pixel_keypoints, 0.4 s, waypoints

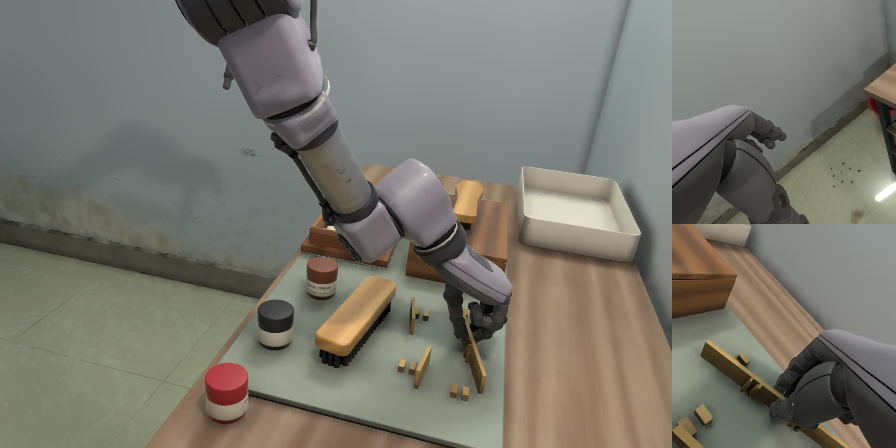R 179 142 777, -6 90 42, 100 4 6, 2, tips 15 38 125, 21 55 126, 5 55 126, -11 40 66, -27 38 59. L -213 -322 1277, -7 90 42, -35 37 -86, 96, tips 15 12 123, 26 -105 124, 5 -106 125, -16 -106 122, -40 -102 103. Base. Camera 479, 7 -90 -42

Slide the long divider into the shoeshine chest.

R647518489625637490638638490t503526487i499487494m500488493r500500497l500500497 L404200500 B500500500
